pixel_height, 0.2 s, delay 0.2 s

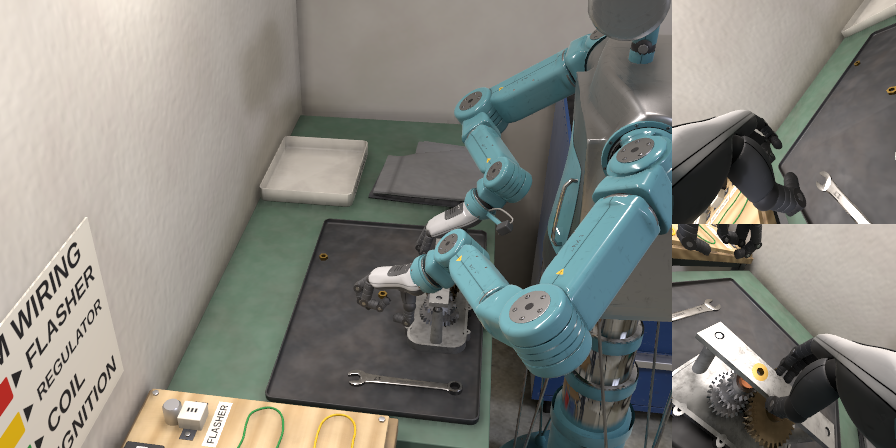R 188 959 1288, -2 100 2, -99 -3 16, 30, tips 15 25 124, 24 70 125, 6 70 125. L 56 934 1098, -20 98 1, 89 18 -43, 25, tips 16 -19 107, 17 -75 108, 6 -44 74. Base. Camera 1089, -1 56 83, 100 3 0

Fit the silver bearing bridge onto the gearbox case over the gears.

R442265122500500500486t501525492i498487496m500488496 L380316155500500500501t500501500i500500500m500500500 B500500500
